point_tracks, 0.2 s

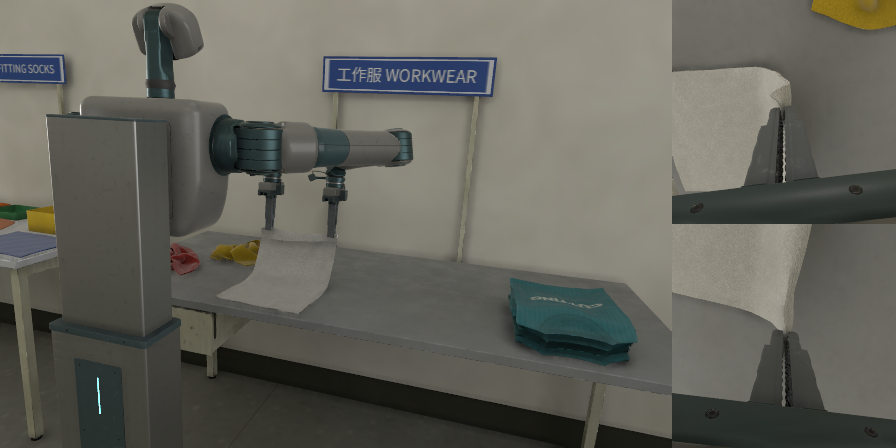R -16 35 1627, -7 99 14, 28 -12 95, 4. L -245 10 1691, -7 99 15, 28 -12 95, 4. Base. Camera 1375, 5 -97 -22
0: (332.8, 199.3, 1.610)
1: (329.4, 233.4, 1.615)
2: (331.4, 232.4, 1.638)
10: (270.2, 193.4, 1.674)
11: (269.8, 225.4, 1.703)
12: (267.1, 226.2, 1.680)
base: (0.000, 0.000, 0.000)

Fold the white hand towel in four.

0: (333.0, 200.3, 1.613)
1: (329.7, 234.3, 1.620)
2: (331.5, 233.3, 1.641)
10: (270.5, 194.3, 1.677)
11: (270.1, 226.2, 1.705)
12: (267.6, 227.0, 1.684)
base: (0.000, 0.000, 0.001)
